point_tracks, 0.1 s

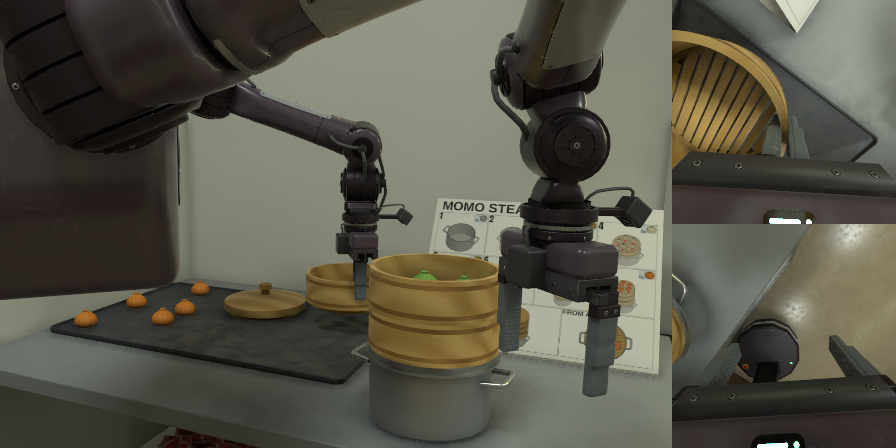R 208 132 601, -1 99 15, 38 14 -92, 110. L 45 130 1167, -1 99 15, 14 15 -98, 6. Base. Camera 400, 1 -99 -15
0: (555.5, 237.0, 0.583)
1: (505.4, 337.0, 0.660)
2: (598.4, 382.9, 0.541)
10: (359.4, 229.0, 1.149)
11: (359.8, 293.1, 1.154)
12: (357.3, 289.6, 1.179)
base: (0.000, 0.000, 0.000)

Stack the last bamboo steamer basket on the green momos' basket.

0: (555.9, 237.2, 0.582)
1: (505.6, 337.1, 0.660)
2: (598.7, 383.3, 0.541)
10: (365.5, 212.0, 1.108)
11: (364.9, 278.0, 1.116)
12: (363.0, 275.5, 1.136)
